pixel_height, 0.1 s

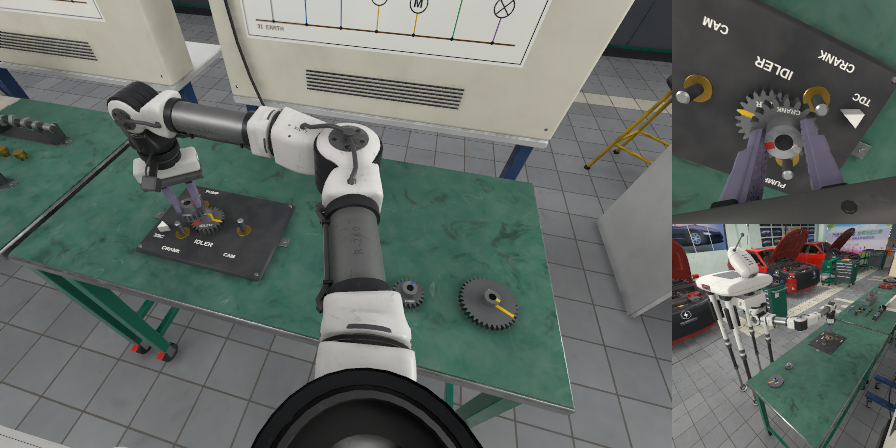R -322 499 478, 0 100 0, -93 0 -37, 29. Base. Head 13 50. Camera 602, 0 76 64, 100 0 0

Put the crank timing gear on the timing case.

R171208097500488500471 B500500500
